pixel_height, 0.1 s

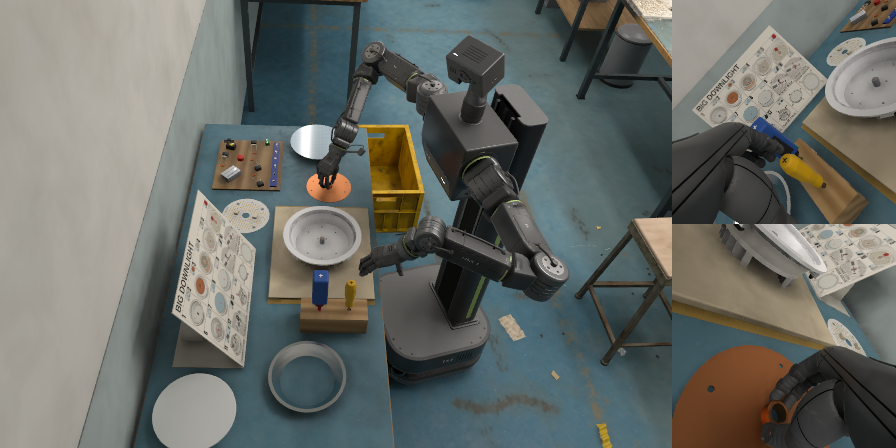R 45 1407 1488, 0 100 0, -63 0 -78, 19, tips 13 23 104, 20 53 106, 5 55 105, -9 34 56, -18 33 50. L 179 1173 921, 0 100 0, 99 0 -15, 81, tips 13 10 103, 18 -89 104, 3 -90 105, -11 -90 102, -24 -88 86. Base. Camera 1410, 4 74 68, 100 -5 0

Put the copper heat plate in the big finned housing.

R328183003500500500483t501516496i499492497m499490497r500500496l501500497 L381269238 B500500500
